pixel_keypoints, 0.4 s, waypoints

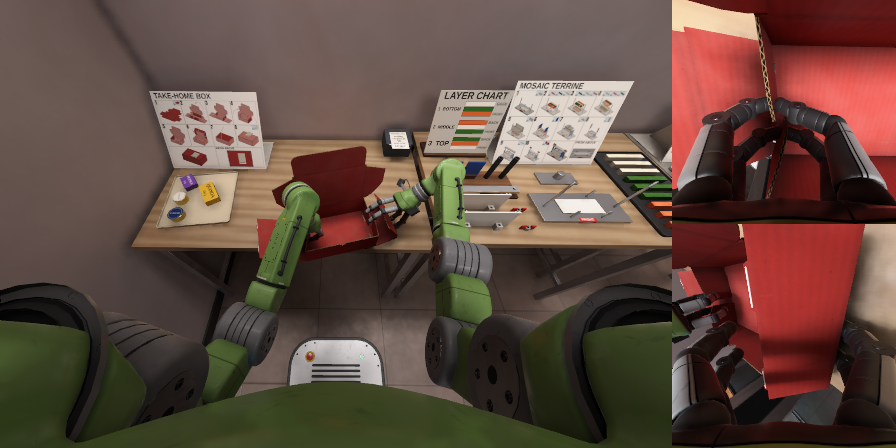R 156 -15 789, -68 51 53, 70 24 67, 107, tips 18 -60 147, 18 63 146, -18 63 146, -18 -60 147. L -98 39 787, -5 39 92, 97 -19 13, 0, tips 19 -4 139, 18 -18 144, -18 -8 140, -18 6 139. Base. Head 0 57. Camera 724, 0 -54 -84

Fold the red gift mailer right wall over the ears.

R569460477528478488547492482t500501500i500497500m500496501r500500500 L468498512474516510468518510t500492495i500513496m500514494r500490496 B500500500
